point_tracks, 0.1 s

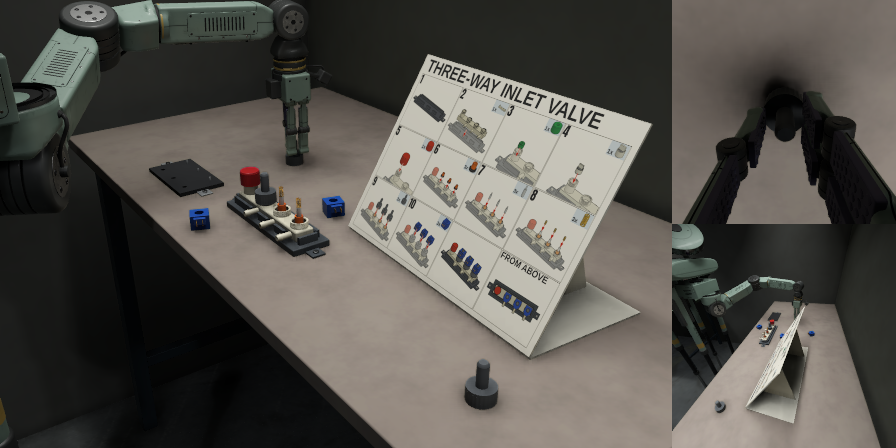R -86 -166 1490, 2 90 43, 41 39 -83, 28. Base. Camera 1391, -2 -90 -44
0: (289.8, 83.4, 1.438)
1: (288.5, 138.0, 1.510)
2: (297.1, 144.9, 1.470)
base: (0.000, 0.000, 0.000)

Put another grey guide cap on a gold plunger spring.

0: (289.5, 83.3, 1.438)
1: (290.8, 139.8, 1.499)
2: (294.3, 142.7, 1.482)
